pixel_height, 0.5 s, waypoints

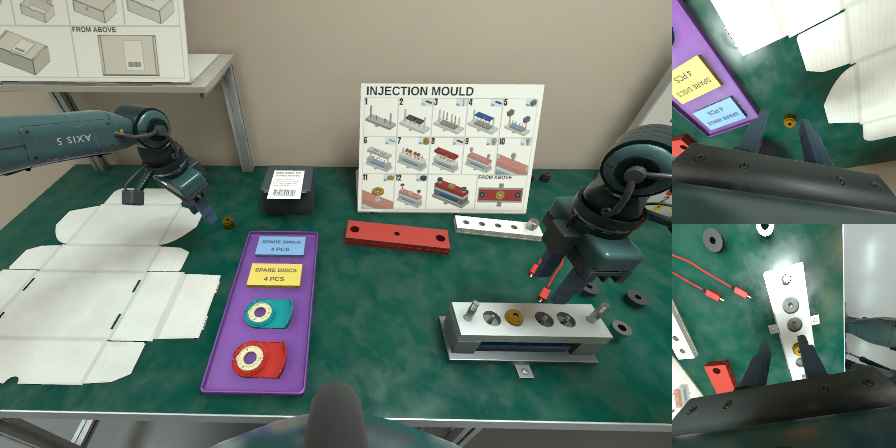R 322 385 285, 1 100 -1, -2 -1 -100, 38. L -275 428 495, 12 98 16, -79 0 61, 44. Base. Head 0 43. Camera 526, 0 68 73, 100 0 0

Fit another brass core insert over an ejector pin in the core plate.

R552282141 L220206061505487499500
